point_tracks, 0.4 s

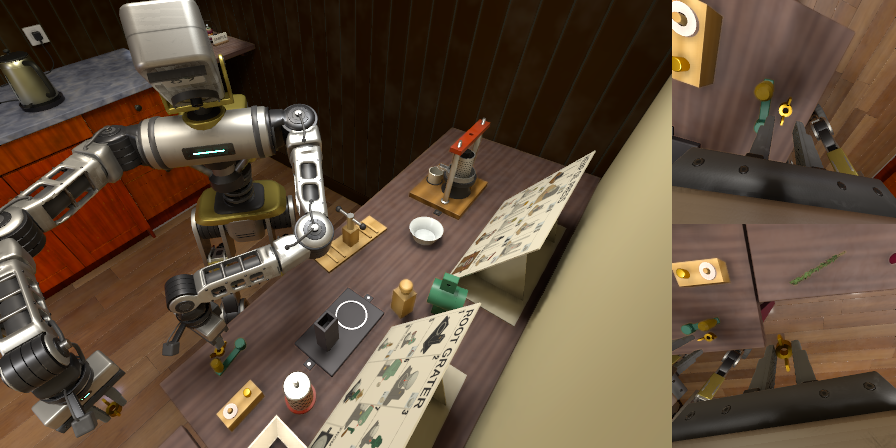R -418 341 632, 4 70 72, -54 62 -57, 22. L -297 281 825, 4 69 72, -85 -37 39, 27. Base. Camera 846, -4 -69 -72
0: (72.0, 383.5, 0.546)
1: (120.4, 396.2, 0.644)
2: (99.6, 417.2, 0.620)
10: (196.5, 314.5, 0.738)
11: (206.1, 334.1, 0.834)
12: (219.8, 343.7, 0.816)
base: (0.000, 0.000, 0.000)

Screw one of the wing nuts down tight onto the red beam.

0: (72.3, 383.6, 0.546)
1: (118.7, 398.2, 0.642)
2: (101.8, 415.2, 0.622)
10: (197.9, 319.2, 0.750)
11: (207.0, 338.2, 0.846)
12: (220.9, 347.3, 0.829)
